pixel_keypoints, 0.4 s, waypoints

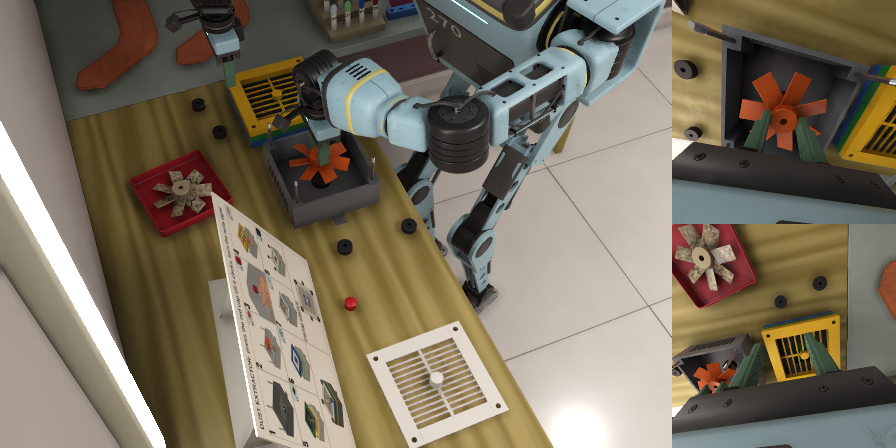R -227 -315 1535, -1 58 81, -38 -75 54, 56. L -34 -147 1514, -1 58 81, -38 -75 54, 36. Base. Camera 1240, 0 -59 -81

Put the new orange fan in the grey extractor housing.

R382201500395289500384253500 L483337510481393503485404516 B500500500
